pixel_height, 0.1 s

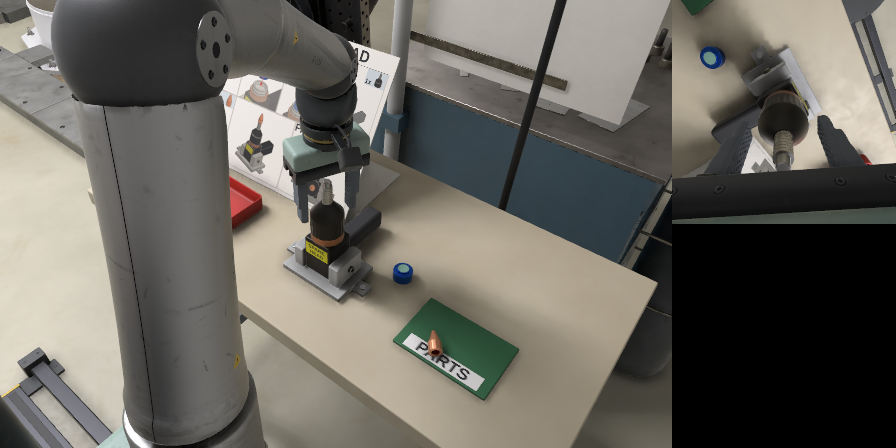R -12 536 618, 0 100 0, -91 0 -42, 66. Camera 674, 0 68 73, 100 0 0

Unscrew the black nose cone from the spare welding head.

R326215118500500500500
